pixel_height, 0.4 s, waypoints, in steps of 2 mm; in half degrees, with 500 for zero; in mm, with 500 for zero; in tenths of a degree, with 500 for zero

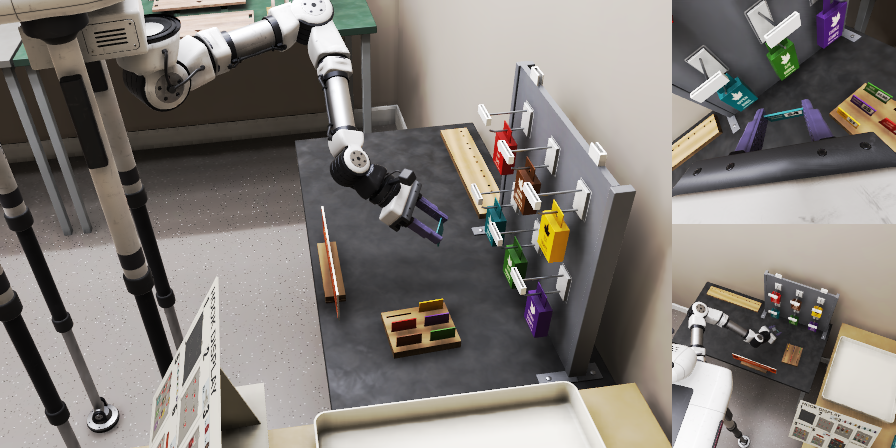R 168 895 1105, 79 59 -18, -31 12 -94, 49. Base. Camera 1769, -3 62 78, 100 5 0

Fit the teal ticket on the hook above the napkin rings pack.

R457191465501465508494
